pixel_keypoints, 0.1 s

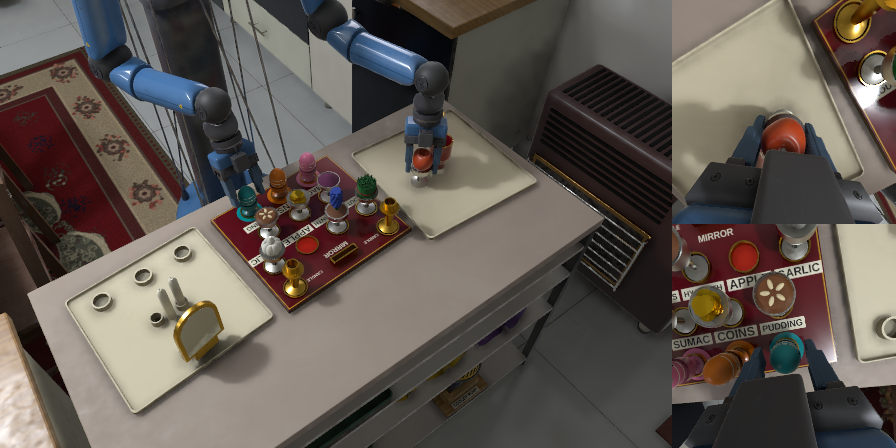R -205 -67 1308, 24 82 53, -78 48 -39, 57. L 208 -139 1374, -1 79 61, -99 -8 9, 53. Base. Camera 1029, -2 -64 -77

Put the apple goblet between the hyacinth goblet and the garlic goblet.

R393382493 L589341491571406492598409492 B500500500
